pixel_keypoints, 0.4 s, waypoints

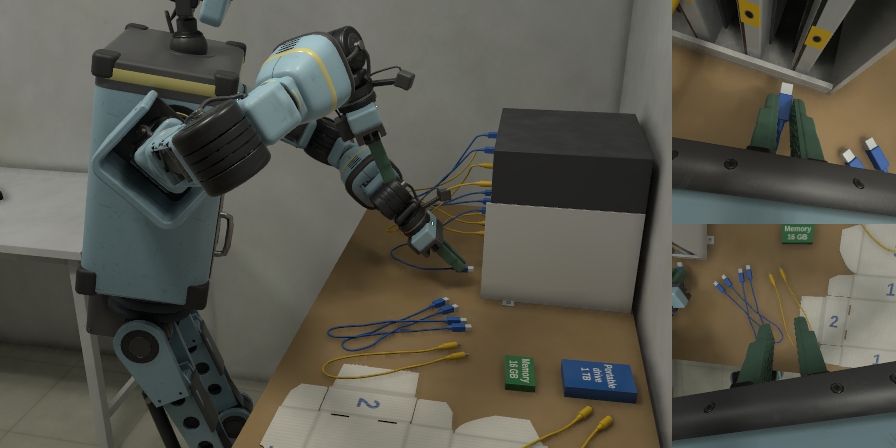R 83 -86 1273, 39 84 37, 6 37 -93, 22. L 264 85 1677, 72 67 18, -13 39 -91, 13. Base. Camera 1632, -2 -92 -39

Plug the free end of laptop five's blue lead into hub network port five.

R521321500 L566500450607564450608558443 B500500500
